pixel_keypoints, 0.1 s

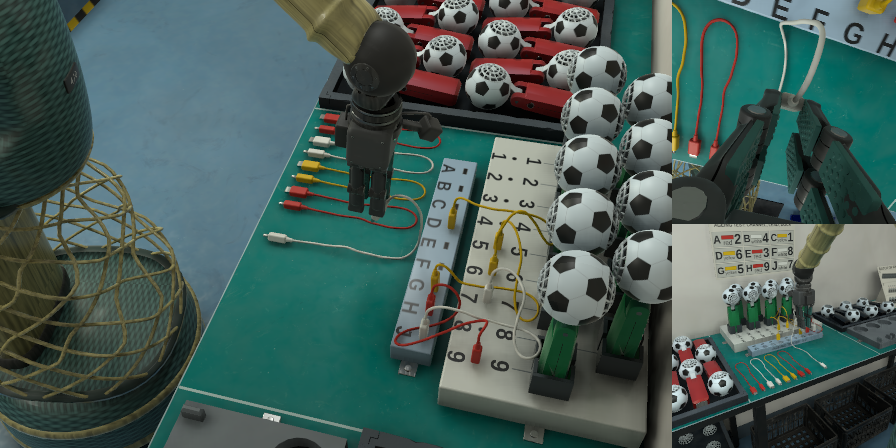R 47 -39 1068, -2 67 74, -27 71 -65, 17. Camera 889, -5 -69 -73

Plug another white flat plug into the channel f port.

R538367496549458489544479494
